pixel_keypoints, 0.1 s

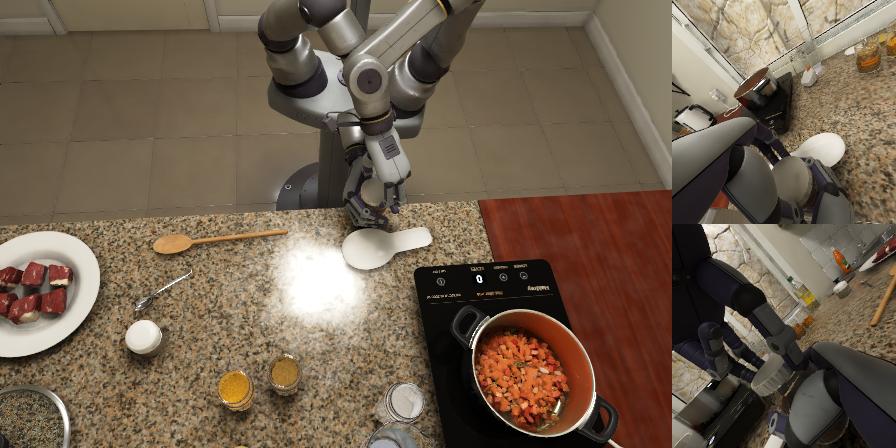R 112 -17 1011, 68 72 -13, -71 61 -36, 17, tips 18 27 134, 24 64 135, 5 56 135, -13 67 131. L 90 -69 974, -7 46 89, -54 -76 35, 55, tips 13 -11 137, 25 -83 138, 5 -82 138, -11 -28 70. Camera 945, 6 -47 -88

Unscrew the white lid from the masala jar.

R516424504551483496544490502t502526494i499486496m500496498r499497499 L549403498530440493552463504t509457490i499518496m500519493r500501500
